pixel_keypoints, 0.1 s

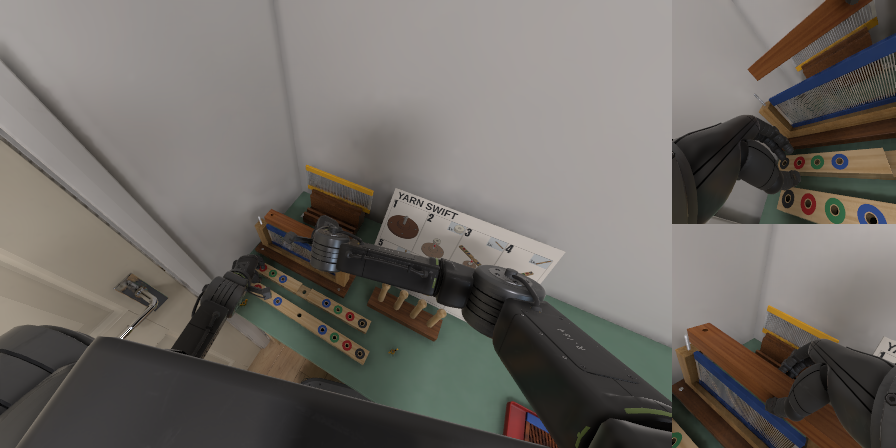R -55 33 686, -36 38 85, 32 -81 50, 29, tips 13 18 105, 18 61 105, 4 58 105, -11 55 102, -23 57 92. L -220 140 734, 6 43 90, 10 89 -44, 22, tips 12 -22 105, 20 -56 106, 6 -57 105, -8 -34 55, -18 -33 50. Base. Head 12 54. Camera 784, 0 -59 -81

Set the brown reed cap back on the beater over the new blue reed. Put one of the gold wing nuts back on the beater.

R479483528464517530469503519t501523494i500489497m500493497r500496499l500500500 L400569513415598509413578509t500500500r500499500l501500499 B500500500
